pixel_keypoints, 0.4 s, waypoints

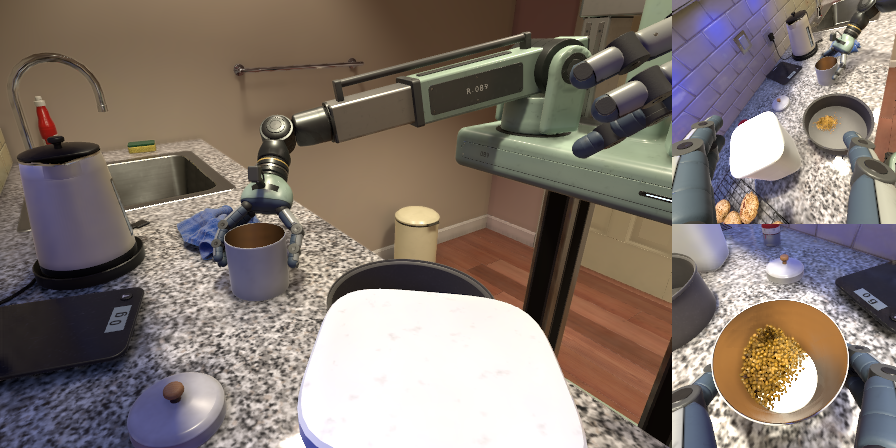R -129 55 677, -8 90 -43, -99 -3 13, 104, tips 0 -61 145, 12 61 146, -12 60 146. L 186 -73 293, -80 45 40, 47 5 88, 126, tips 0 75 145, 12 -74 147, -12 -74 147. Camera 376, -2 -91 -41

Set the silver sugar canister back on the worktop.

R433446505464544503379538507t500488501i500514500m500514500 L909178500
